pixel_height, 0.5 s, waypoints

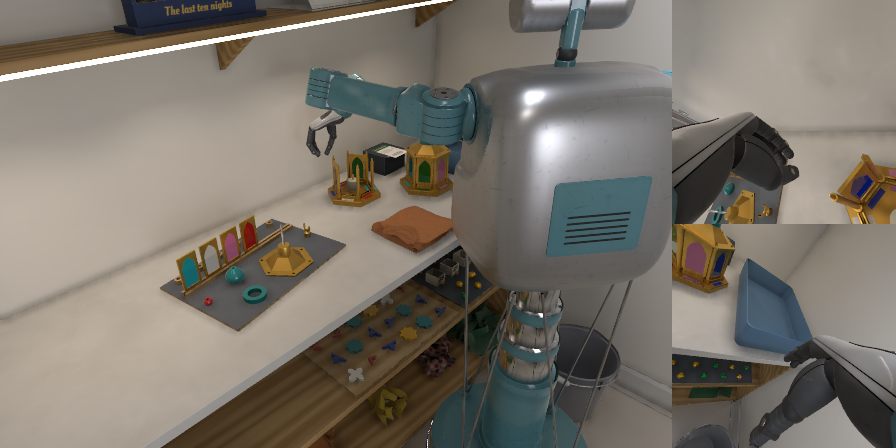R 662 591 1333, 0 100 0, -8 0 100, 96, tips 15 -12 123, 21 106 124, 4 106 125. L -73 542 1409, -6 100 -1, 100 6 2, 11, tips 15 -34 124, 21 -60 125, 4 -60 126. Base. Camera 733, -3 50 87, 100 6 0

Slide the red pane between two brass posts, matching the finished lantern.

R567162142500500500500 L280172194500542498501t500500500i500500500m500500500 B500500500
